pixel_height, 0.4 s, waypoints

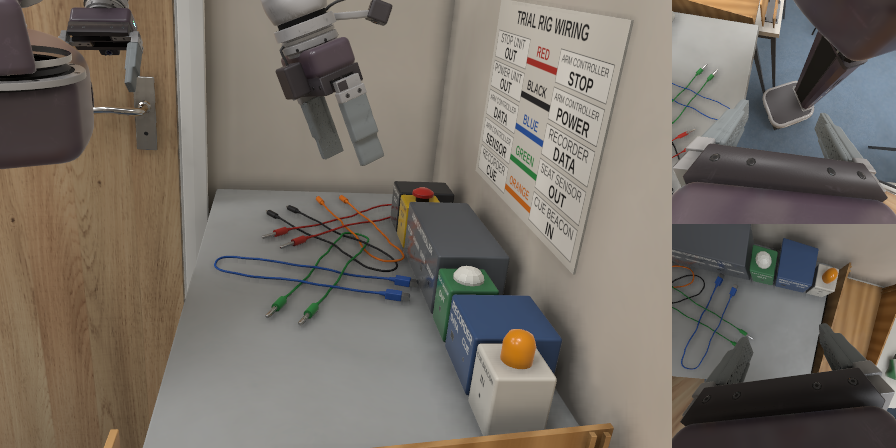R 26 197 711, 39 92 -4, 41 -22 -89, 94. L -366 188 991, 6 74 -67, -100 4 -5, 94. Base. Camera 483, 2 38 92, 100 -6 0

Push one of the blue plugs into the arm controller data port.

R346126289519521457500 L091089284505554503500 B500500500
